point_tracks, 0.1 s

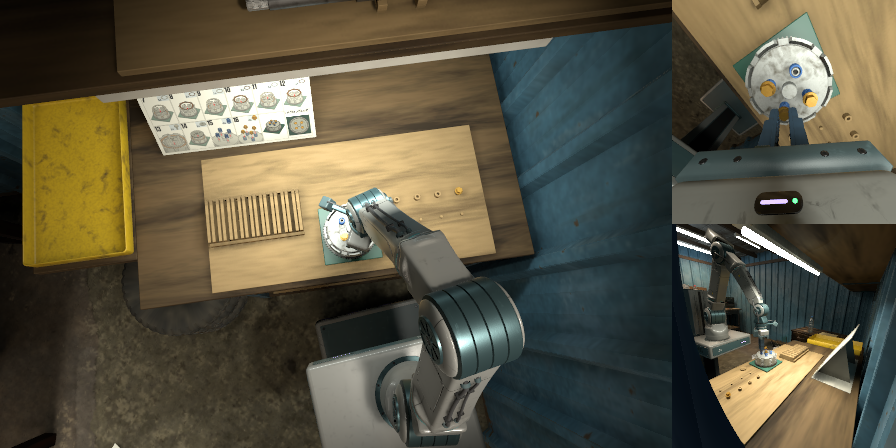R 59 21 1024, -1 21 98, 31 -93 20, 12. Base. Camera 1128, 0 -19 -98
0: (363.8, 221.3, 0.907)
1: (357.9, 238.3, 1.021)
2: (361.9, 225.6, 1.028)
base: (0.000, 0.000, 0.000)

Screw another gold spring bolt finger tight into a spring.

0: (363.8, 221.6, 0.908)
1: (356.2, 236.6, 1.023)
2: (364.3, 227.6, 1.028)
